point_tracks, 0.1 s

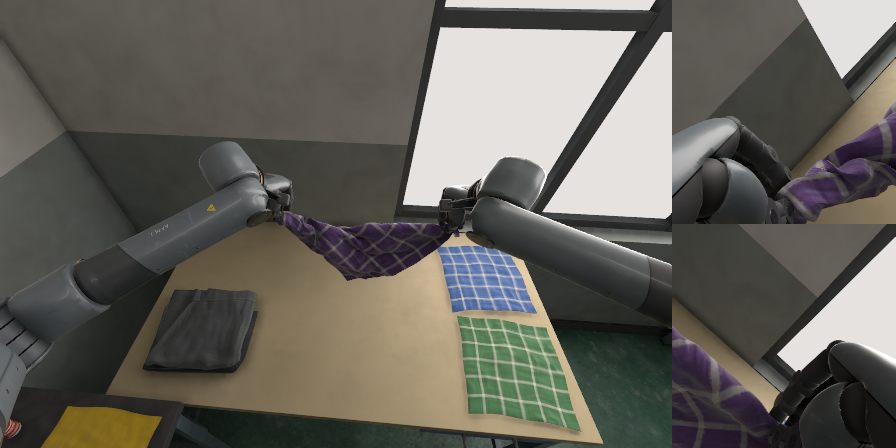R 244 6 659, 1 70 71, -1 -71 70, 0, tips 17 41 122, 24 56 124, 6 58 125, -13 51 121. L -125 -18 684, -1 70 72, -29 68 -67, 0, tips 15 -44 121, 24 -57 124, 6 -56 124, -13 -51 121. Base. Head 5 45. Camera 1686, 0 -70 -72
0: (462.9, 181.7, 0.574)
1: (447.9, 229.0, 0.652)
2: (445.4, 222.4, 0.667)
3: (0.017, 0.041, 0.122)
4: (0.024, 0.056, 0.124)
5: (0.006, 0.058, 0.125)
6: (-0.013, 0.051, 0.121)
10: (272.5, 171.5, 0.597)
11: (278.1, 217.8, 0.677)
12: (281.8, 211.9, 0.690)
13: (0.015, -0.044, 0.121)
14: (0.024, -0.057, 0.124)
15: (0.006, -0.056, 0.124)
16: (-0.013, -0.051, 0.121)
base: (0.000, 0.000, 0.000)
head: (0.086, 0.785)

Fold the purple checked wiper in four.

0: (461.0, 180.7, 0.574)
1: (446.4, 228.2, 0.652)
2: (443.8, 221.7, 0.666)
3: (0.020, 0.063, 0.111)
4: (0.023, 0.041, 0.118)
5: (0.006, 0.048, 0.121)
10: (274.3, 178.5, 0.609)
11: (280.1, 223.0, 0.689)
12: (283.8, 217.1, 0.702)
13: (0.020, -0.063, 0.112)
14: (0.023, -0.041, 0.117)
15: (0.006, -0.049, 0.121)
head: (0.088, 0.785)
